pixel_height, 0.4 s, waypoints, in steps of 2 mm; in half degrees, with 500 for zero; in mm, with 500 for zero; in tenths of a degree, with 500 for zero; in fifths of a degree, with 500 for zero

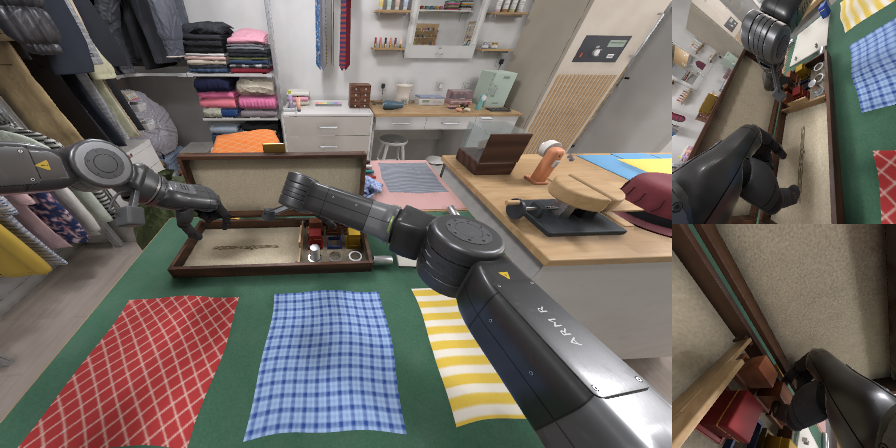R -6 417 515, 46 88 10, -10 -6 99, 9, tips 15 30 124, 16 63 125, 7 45 63, -10 42 56, -22 42 51. L -282 343 385, -10 98 14, -79 1 -61, 26, tips 15 -19 124, 15 -75 125, 6 -43 74, -10 -40 66, -21 -39 59. Base. Head -3 30. Camera 1270, 1 64 77, 100 -1 0

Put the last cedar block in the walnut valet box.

R332220427500500500503t500498500i500502500m500500500r500500500l501499501 L211229464500500500499t500500500i500500500m500500500r500499500l500500500 B500500500
